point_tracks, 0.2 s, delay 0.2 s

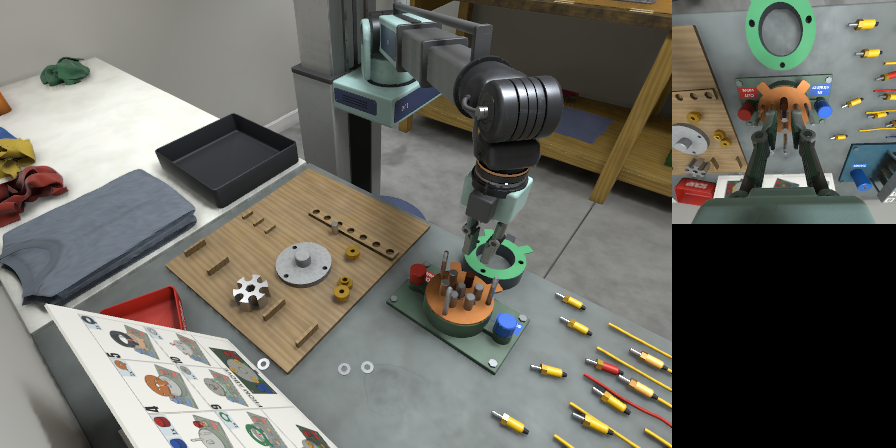R 220 37 600, 6 73 68, 73 43 -53, 18. Camera 581, -6 -73 -68
0: (495.7, 184.3, 0.518)
1: (467.4, 241.3, 0.610)
2: (490.2, 252.7, 0.590)

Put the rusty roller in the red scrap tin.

0: (492.2, 195.1, 0.532)
1: (465.0, 249.3, 0.623)
2: (487.1, 260.6, 0.603)
